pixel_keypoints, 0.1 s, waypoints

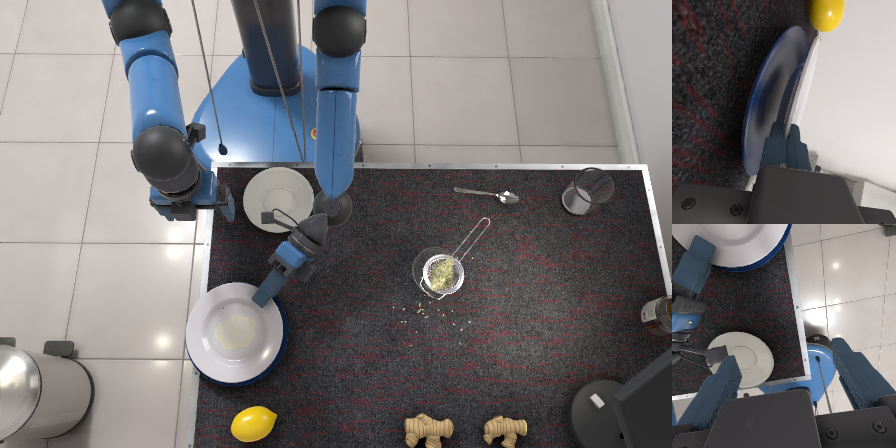R -238 -21 942, -1 33 94, -100 -1 0, 94. L -143 144 1037, -61 79 8, -21 -7 -97, 4. Camera 1076, 0 -33 -94

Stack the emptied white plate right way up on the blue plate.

R346438499 L463539510424611512428611506
